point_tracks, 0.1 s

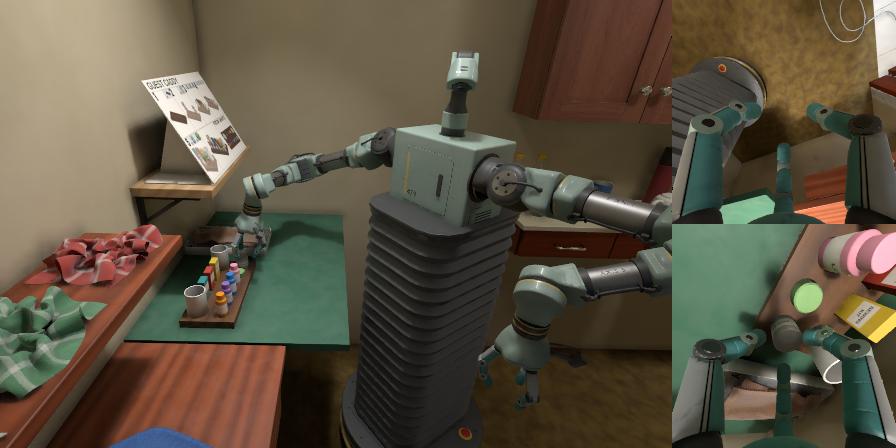R -310 94 1255, -26 88 41, -97 -22 -14, 48, tips 0 -32 147, 28 16 146, -28 16 146. L 352 331 751, -4 90 43, 8 43 -90, 60, tips 0 38 146, 33 -19 146, -33 -19 146. Base. Camera 1511, 4 -90 -43
0: (249.2, 219.5, 1.207)
1: (253.4, 252.8, 1.260)
2: (233.4, 248.6, 1.251)
3: (0.000, -0.032, 0.147)
4: (0.028, 0.016, 0.146)
5: (-0.028, 0.016, 0.146)
10: (523.5, 340.9, 0.699)
11: (518.9, 403.4, 0.715)
12: (499.0, 370.8, 0.787)
13: (0.000, 0.038, 0.146)
14: (0.033, -0.019, 0.146)
15: (-0.033, -0.019, 0.146)
base: (0.000, 0.000, 0.000)

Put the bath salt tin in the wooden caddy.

0: (255.5, 211.8, 1.201)
1: (260.8, 245.7, 1.255)
2: (238.1, 240.8, 1.245)
3: (0.000, -0.038, 0.147)
4: (0.033, 0.019, 0.146)
5: (-0.033, 0.019, 0.146)
10: (523.6, 341.0, 0.699)
11: (519.0, 403.5, 0.715)
12: (499.1, 370.9, 0.786)
